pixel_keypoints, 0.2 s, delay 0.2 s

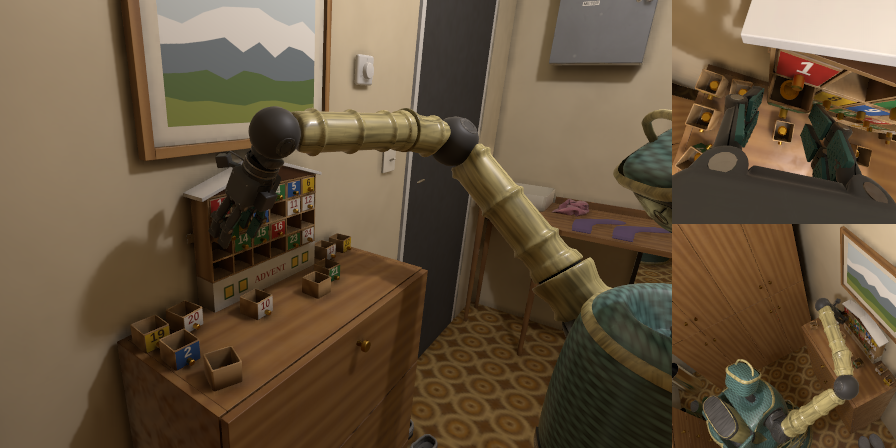R -202 11 815, -43 71 55, 59 -24 77, 61. Camera 468, 3 -95 -32

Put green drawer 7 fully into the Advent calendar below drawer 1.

R425442489387518489419503490
